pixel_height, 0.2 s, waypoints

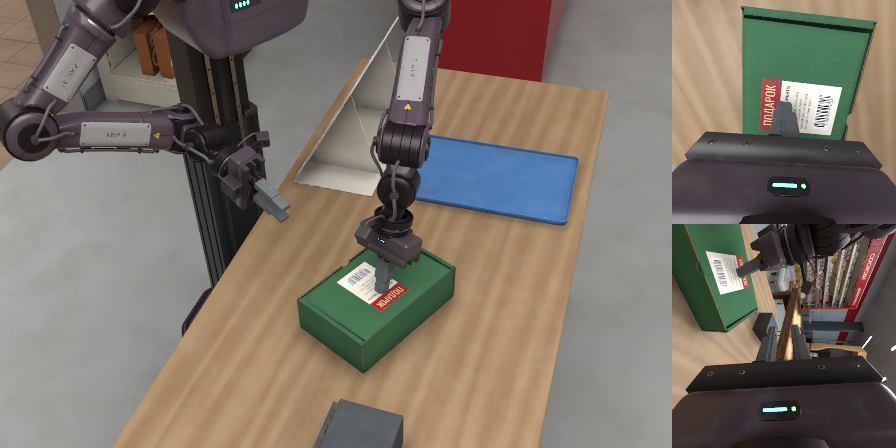R -144 930 1099, 69 26 -68, 18 -97 -18, 20. L 31 1074 1043, -16 97 -20, -72 2 69, 0. Base. Camera 1168, -3 66 75, 100 5 0

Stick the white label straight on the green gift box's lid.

R281210238500500500500 L380283096500500500501 B500500500
